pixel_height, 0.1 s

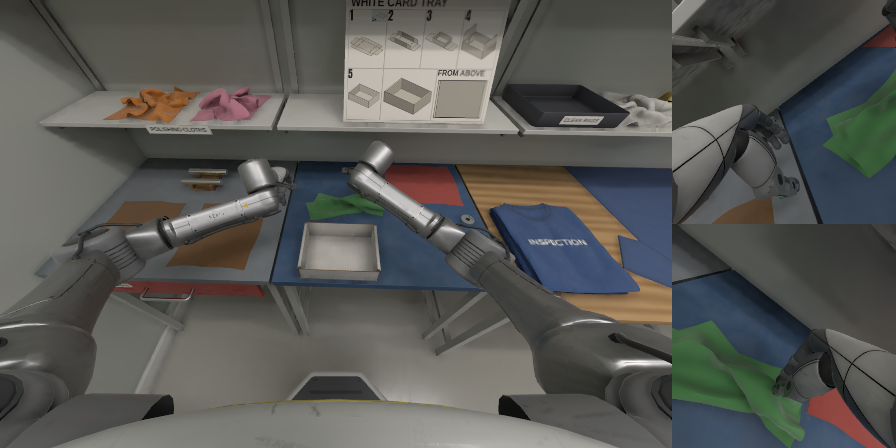R 100 564 620, 0 100 -5, 3 5 100, 0, tips 17 42 136, 18 56 136, 7 48 68, -11 47 60. L -177 544 589, 1 99 14, -4 14 -99, 54, tips 13 -16 134, 24 -86 135, 6 -86 135, -12 -86 132. Base. Head 0 50. Camera 630, 0 77 64, 100 0 0

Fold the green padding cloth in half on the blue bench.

R361188079506500500500t505537482i507466481m500499500r500499500 L285193086500500500501t500500500i500499500r500500500 B500500500 E500500
